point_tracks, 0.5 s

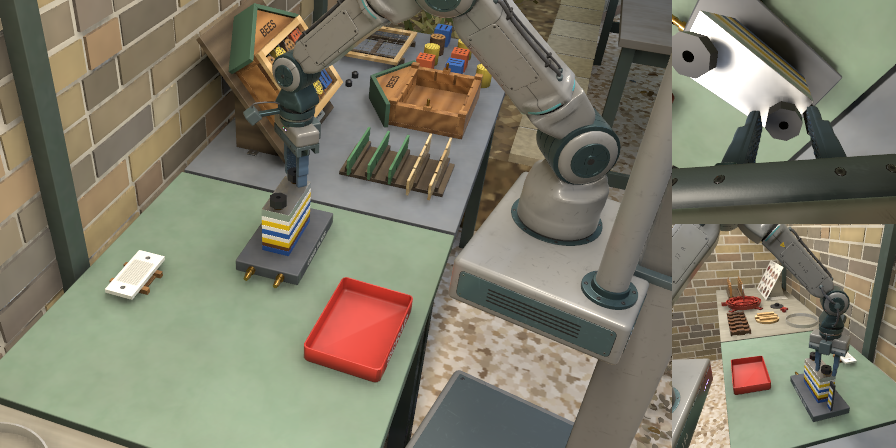R -79 -99 1459, -4 81 59, -44 -54 71, 44. Base. Camera 944, 5 -80 -60
0: (295.5, 119.2, 1.388)
1: (301.6, 181.1, 1.436)
2: (288.6, 165.2, 1.482)
base: (0.000, 0.000, 0.000)

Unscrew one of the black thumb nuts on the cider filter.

0: (295.5, 119.5, 1.389)
1: (284.8, 179.9, 1.438)
2: (304.7, 166.6, 1.481)
